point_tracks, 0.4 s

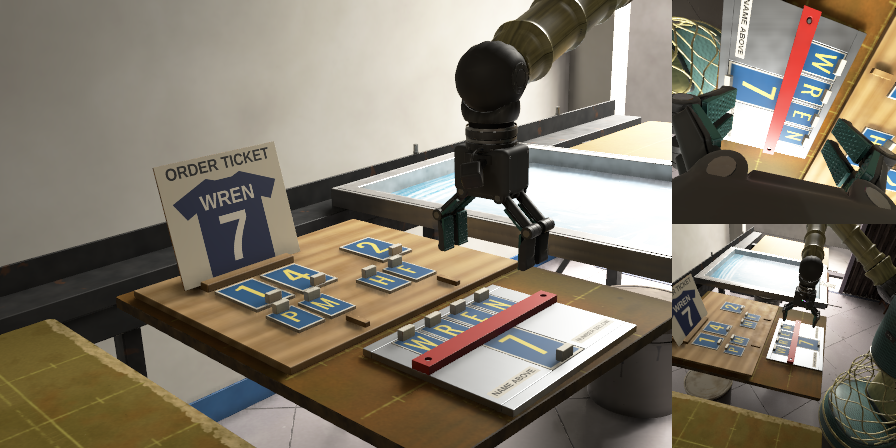R 203 41 1015, 6 95 29, -69 -17 70, 112. Base. Camera 471, -5 -95 -30
0: (490.2, 164.6, 0.980)
1: (534.3, 264.8, 0.968)
2: (450.3, 244.6, 1.061)
base: (0.000, 0.000, 0.000)

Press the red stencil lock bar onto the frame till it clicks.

done
